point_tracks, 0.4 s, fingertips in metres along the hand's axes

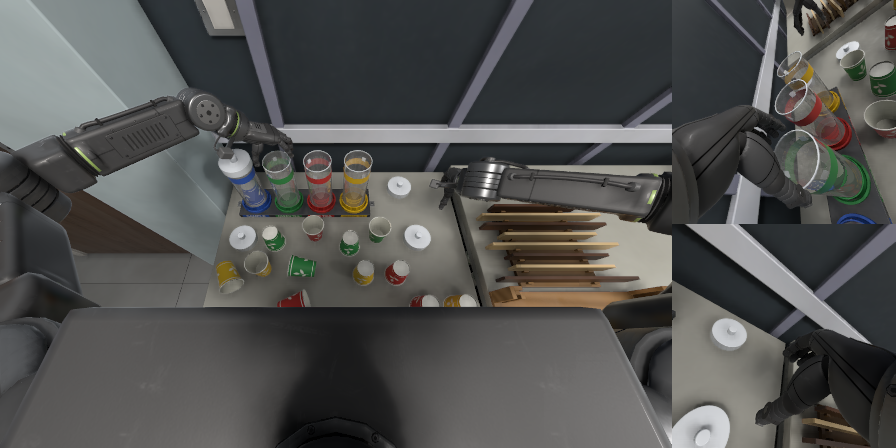R 302 -87 630, 0 45 89, 30 -85 43, 74, tips 13 -4 105, 17 83 105, 3 83 105, -11 84 102, -23 83 88. L -165 -176 602, 0 40 92, -91 38 -16, 79, tips 11 8 103, 19 -84 106, 3 -83 105, -11 -78 102, -23 -79 90. Base. Head 0 63. Camera 648, 0 -45 -89
0: (464.0, 162.5, 0.523)
1: (440.8, 205.9, 0.610)
2: (443.8, 179.3, 0.651)
3 thumb: (0.013, -0.004, 0.105)
4 index: (0.017, 0.083, 0.105)
5 middle: (0.003, 0.083, 0.105)
6 ring: (-0.011, 0.084, 0.102)
7 little: (-0.023, 0.083, 0.088)
10: (259.8, 121.1, 0.492)
11: (255.7, 163.6, 0.594)
12: (290.8, 151.4, 0.611)
13 thumb: (0.011, 0.008, 0.103)
14 index: (0.019, -0.084, 0.106)
15 middle: (0.003, -0.083, 0.105)
16 ring: (-0.011, -0.078, 0.102)
17 little: (-0.023, -0.079, 0.090)
base: (0.000, 0.000, 0.000)
head: (-0.001, 1.100)

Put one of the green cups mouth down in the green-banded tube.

0: (464.0, 162.7, 0.523)
1: (440.7, 206.1, 0.609)
2: (443.8, 179.4, 0.650)
3 thumb: (0.013, -0.005, 0.105)
7 little: (-0.023, 0.083, 0.089)
10: (238.2, 143.5, 0.441)
11: (241.8, 186.9, 0.542)
12: (275.1, 173.4, 0.556)
13 thumb: (0.013, -0.001, 0.104)
14 index: (0.018, -0.078, 0.105)
15 middle: (0.003, -0.078, 0.105)
16 ring: (-0.010, -0.078, 0.102)
17 little: (-0.023, -0.078, 0.090)
head: (-0.001, 1.098)
